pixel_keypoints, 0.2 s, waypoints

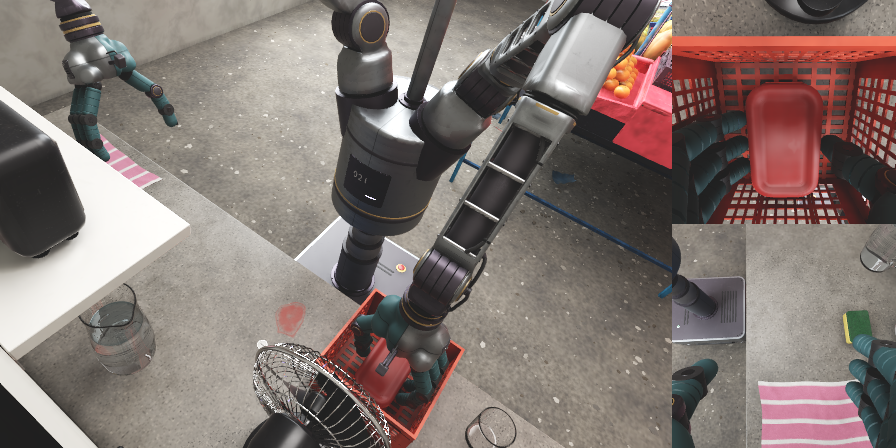R -519 -233 1092, 23 84 50, -61 52 -60, 184, tips 0 -108 232, 37 105 235, 0 105 235, -37 105 235. L 116 318 951, -17 67 72, -80 -52 30, 98, tips 0 65 232, 37 -62 234, 0 -61 234, -37 -61 234. Camera 969, 15 -66 -74

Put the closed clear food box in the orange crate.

R276294500t500500500i500500499m500500500r500500500 L566672500528685501574737499t500504500i500498500m500496500r500496500
